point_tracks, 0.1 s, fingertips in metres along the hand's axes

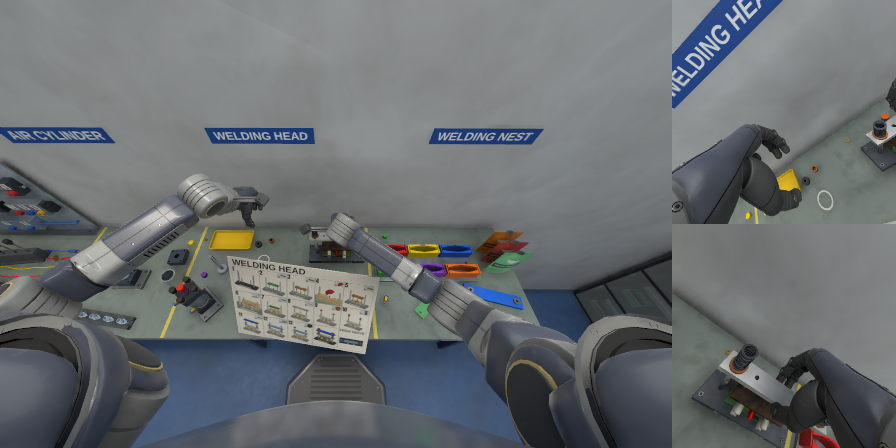R 3 41 797, 0 58 82, 0 -82 58, 25, tips 15 27 124, 24 67 125, 6 67 125, -9 41 58, -21 40 52. L -246 -26 678, 0 58 81, -1 81 -58, 52, tips 15 -13 124, 24 -80 126, 7 -80 125, -10 -40 66, -21 -39 60. Base. Head 0 54. Camera 821, 0 -58 -81
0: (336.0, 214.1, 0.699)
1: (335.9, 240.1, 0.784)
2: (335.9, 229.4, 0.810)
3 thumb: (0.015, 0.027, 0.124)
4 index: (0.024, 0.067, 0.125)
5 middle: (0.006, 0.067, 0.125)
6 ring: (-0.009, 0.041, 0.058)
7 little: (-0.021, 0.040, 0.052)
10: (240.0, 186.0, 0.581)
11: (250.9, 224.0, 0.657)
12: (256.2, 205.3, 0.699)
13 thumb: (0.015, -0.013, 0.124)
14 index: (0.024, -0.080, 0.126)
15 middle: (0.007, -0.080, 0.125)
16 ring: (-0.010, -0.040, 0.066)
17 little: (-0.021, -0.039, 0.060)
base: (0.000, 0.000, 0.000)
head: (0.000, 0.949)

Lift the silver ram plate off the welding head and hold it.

0: (336.1, 209.8, 0.682)
1: (336.0, 235.0, 0.771)
2: (336.0, 227.7, 0.789)
3 thumb: (0.017, 0.046, 0.118)
4 index: (0.023, 0.056, 0.122)
5 middle: (0.006, 0.057, 0.122)
6 ring: (-0.011, 0.042, 0.057)
10: (240.1, 185.9, 0.581)
11: (250.9, 224.0, 0.657)
12: (256.2, 205.2, 0.699)
